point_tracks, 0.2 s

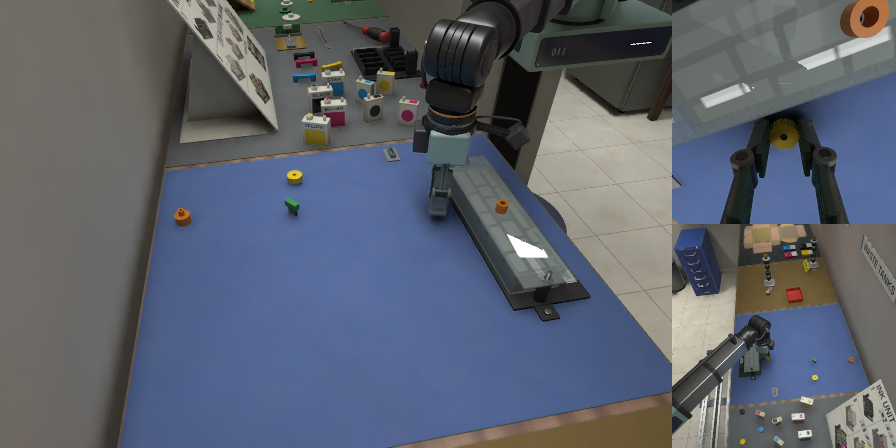R 158 -39 720, 3 74 67, -14 66 -74, 26. Base. Camera 480, -2 -75 -66
0: (447.7, 129.5, 0.640)
1: (437.0, 188.8, 0.737)
2: (437.6, 207.2, 0.703)
base: (0.000, 0.000, 0.000)

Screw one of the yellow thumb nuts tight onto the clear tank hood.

0: (458.9, 90.8, 0.617)
1: (443.3, 158.3, 0.712)
2: (450.3, 173.6, 0.682)
